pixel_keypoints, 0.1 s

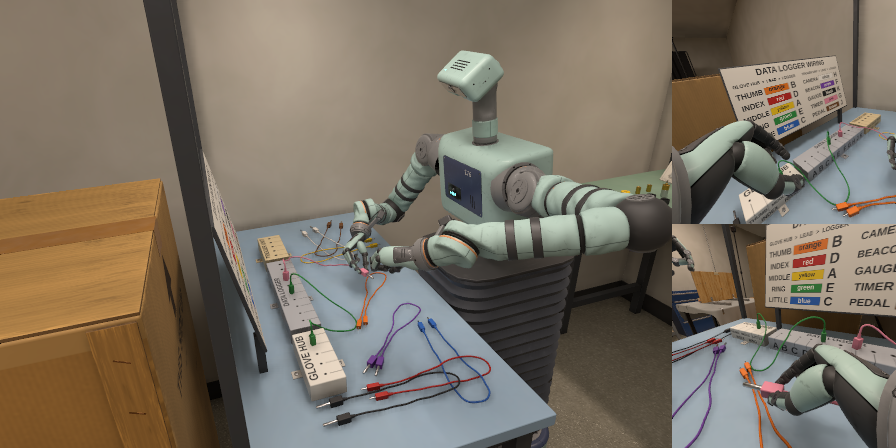R 76 130 1280, 38 86 -34, -88 22 -42, 2, tips 12 29 105, 13 50 106, 5 38 53. L 103 97 959, -16 47 87, 99 13 11, 14, tips 13 -20 104, 13 -58 105, 5 -36 62. Base. Camera 1535, -5 -91 -40

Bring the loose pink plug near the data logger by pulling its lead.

R507486490526539496523540498t504530485i506470484m500500500 L562529500555567501537564500t500500500i500500500m500500500 B500500500
